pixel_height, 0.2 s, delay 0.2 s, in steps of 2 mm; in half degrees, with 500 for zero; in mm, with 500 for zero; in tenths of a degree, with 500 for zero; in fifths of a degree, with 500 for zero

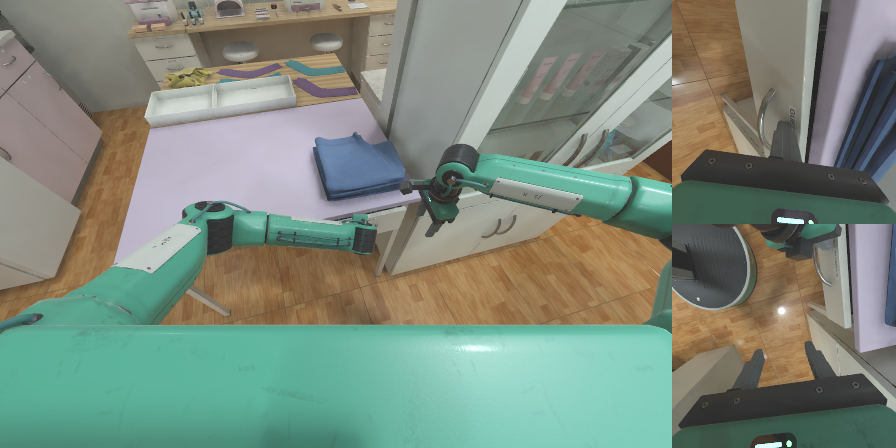R 250 554 373, -1 100 -1, -17 0 99, 60. L 74 714 463, 1 75 66, 2 -66 75, 0. Base. Head 0 56. Camera 1489, 0 83 55, 100 0 0

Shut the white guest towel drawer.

R424222467 L355222387501500500500
